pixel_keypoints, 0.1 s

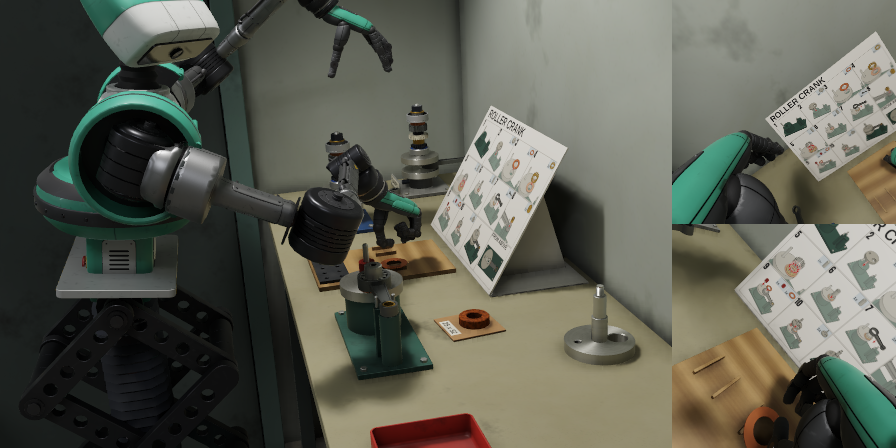R 126 46 1734, 8 94 33, 88 -22 42, 7, tips 18 31 106, 18 62 108, 6 43 74, -10 40 66, -21 39 60. L 49 -320 1791, 9 95 31, -99 13 -11, 96, tips 15 12 123, 21 -106 124, 4 -106 125, -13 -107 122, -28 -104 102. Base. Camera 660, -8 -94 -32

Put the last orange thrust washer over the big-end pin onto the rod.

R554450499550539498565533498t500500500i500500500m500500500r500500500l500500500 L518180500 B500500500
